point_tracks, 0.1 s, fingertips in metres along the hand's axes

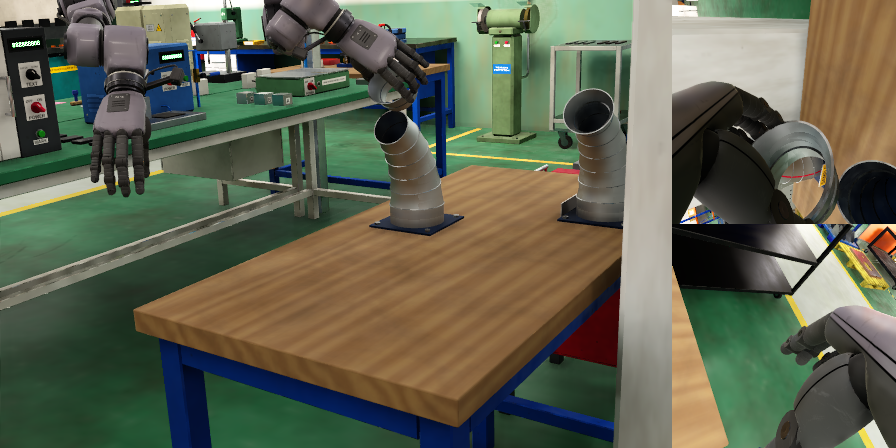R -312 -72 1287, 5 96 28, 6 27 -96, 96, tips 15 -12 123, 26 105 124, 5 106 125, -16 106 122, -40 102 103. L 104 -260 1527, 49 46 74, -66 -36 66, 83, tips 18 2 125, 25 -99 125, 5 -93 125, -16 -105 122, -40 -101 104. Base. Camera 485, -5 -96 -28
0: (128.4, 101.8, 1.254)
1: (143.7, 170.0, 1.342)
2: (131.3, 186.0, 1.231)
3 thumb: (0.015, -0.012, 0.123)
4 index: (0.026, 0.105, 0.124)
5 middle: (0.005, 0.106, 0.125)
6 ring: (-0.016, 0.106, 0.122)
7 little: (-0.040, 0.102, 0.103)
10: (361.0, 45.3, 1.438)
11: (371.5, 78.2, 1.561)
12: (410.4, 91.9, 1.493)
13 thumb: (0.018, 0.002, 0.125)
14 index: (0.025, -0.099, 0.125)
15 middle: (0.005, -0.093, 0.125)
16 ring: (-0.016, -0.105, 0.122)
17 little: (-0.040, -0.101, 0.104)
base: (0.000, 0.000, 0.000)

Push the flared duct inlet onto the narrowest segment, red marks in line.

0: (128.6, 101.9, 1.254)
1: (143.9, 170.1, 1.343)
2: (131.6, 186.1, 1.231)
10: (344.7, 72.9, 1.450)
11: (363.9, 96.4, 1.569)
12: (391.4, 116.2, 1.512)
13 thumb: (0.018, -0.017, 0.126)
14 index: (0.025, -0.089, 0.126)
15 middle: (0.005, -0.082, 0.125)
base: (0.000, 0.000, 0.001)
